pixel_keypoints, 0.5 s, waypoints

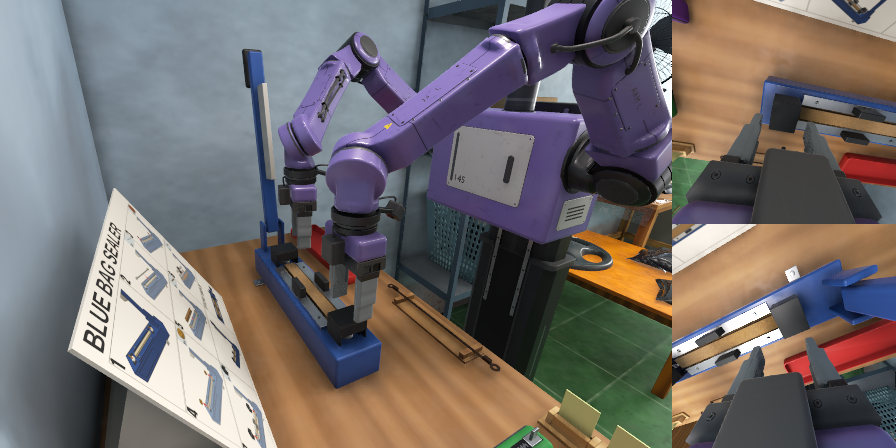R -76 27 740, -3 93 37, -26 -36 90, 60. L 23 119 529, -3 93 37, -50 -33 80, 60. Base. Camera 1231, 3 -93 -37

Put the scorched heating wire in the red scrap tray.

R494449495492534519494521475 L535488519516576517544612519 B500500500
